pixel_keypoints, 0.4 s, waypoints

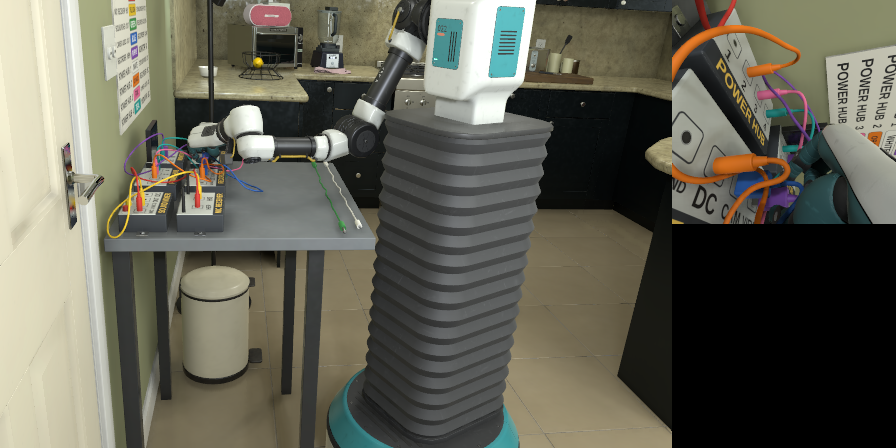R -353 -171 1616, -18 45 87, -96 -26 -6, 7, tips 10 31 125, 16 59 127, 7 46 63, -10 43 55, -22 42 50. Base. Camera 1338, 6 -94 -34

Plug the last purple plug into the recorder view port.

R370370503373410503366407503t509536485i506465481m500499500r500500500l501499501 B500500500
